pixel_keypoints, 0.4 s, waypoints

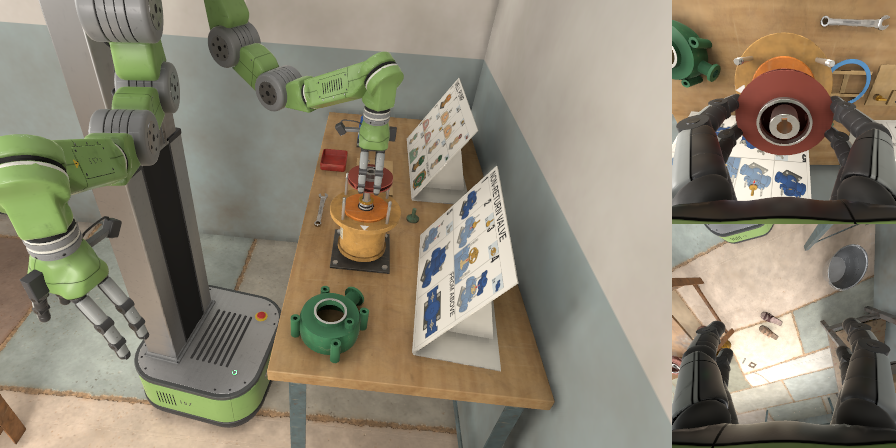R -353 143 649, -5 78 62, 92 28 -28, 126, tips 18 -74 147, 18 74 147, -18 74 147, -18 -74 147. L 83 -117 1101, -5 78 62, 9 -62 78, 93, tips 19 56 147, 18 -53 147, -18 -54 147, -18 55 147. Base. Camera 836, 5 -78 -62

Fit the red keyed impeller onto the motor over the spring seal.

R230556500220621500296672500i500500500m500500500r500500500 L535371509531420502530452513t499470498i502548492m502550491r502449491 B500500500
